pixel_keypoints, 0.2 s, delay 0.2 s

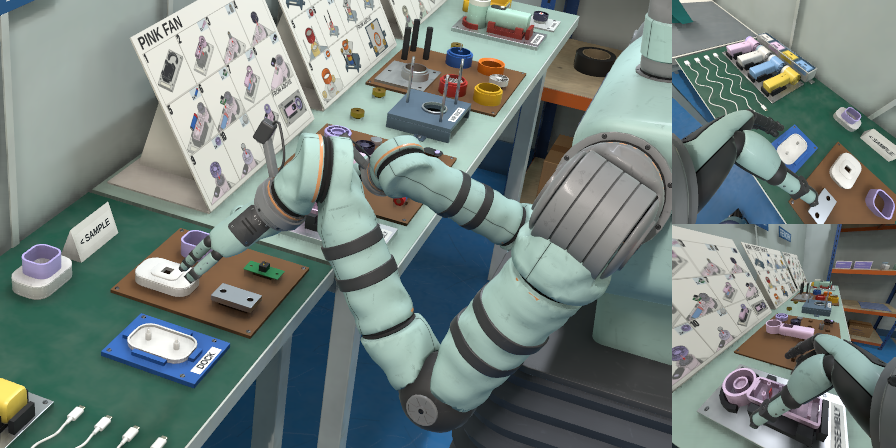R -1 -54 1755, -70 44 56, 38 -43 82, 57, tips 13 -9 104, 13 85 105, 5 36 63. L -146 24 1377, -32 19 93, 69 -63 36, 81, tips 13 10 103, 18 -89 104, 3 -90 105. Base. Camera 897, 10 -86 -50

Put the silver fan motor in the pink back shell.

R587359525525422529534404516t500519501i500478501m500500500 L404500500410489500351567500 B500500500
